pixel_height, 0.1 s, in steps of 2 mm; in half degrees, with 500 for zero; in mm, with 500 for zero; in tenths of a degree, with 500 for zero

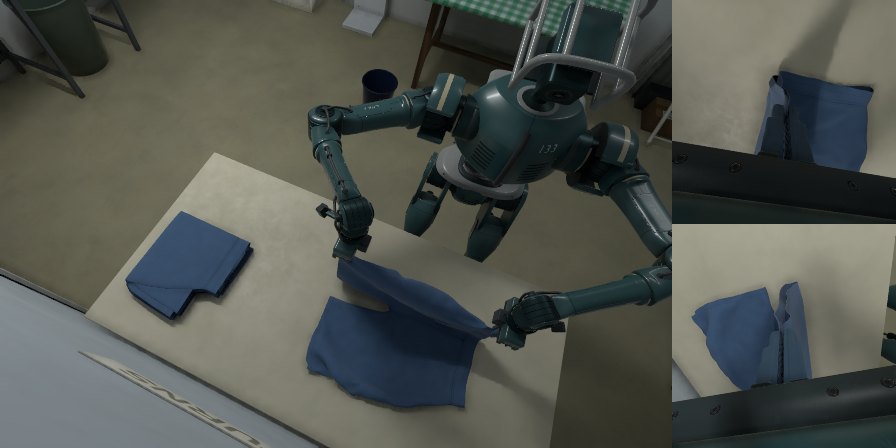R 68 861 376, 0 100 1, 40 -1 91, 3. L 464 962 205, 1 100 1, -41 1 -91, 4. Base. Camera 1915, 4 88 47, 100 -4 0

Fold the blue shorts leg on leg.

R346254528500500500497 L496332477500500500502 B500500500
